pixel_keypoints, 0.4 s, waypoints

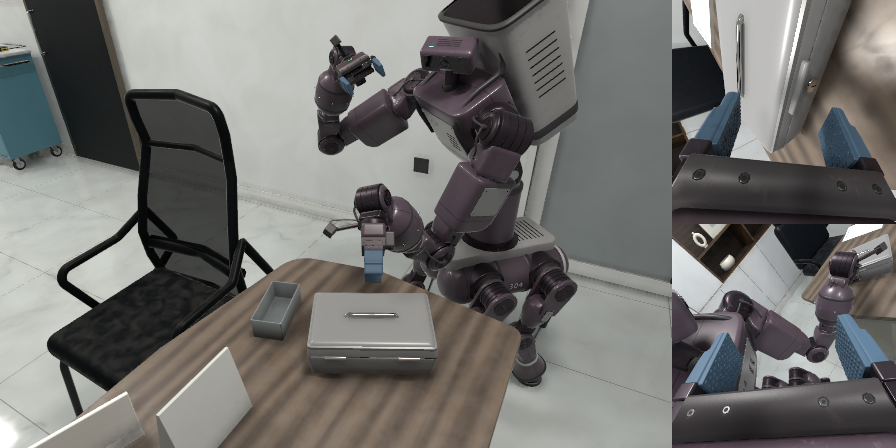R 82 -415 1299, 35 61 -71, -86 50 0, 94. L 83 109 1010, -2 95 -30, 6 31 95, 79. Camera 713, -3 -86 -50

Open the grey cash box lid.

R512260500 L535509489534593489535581488
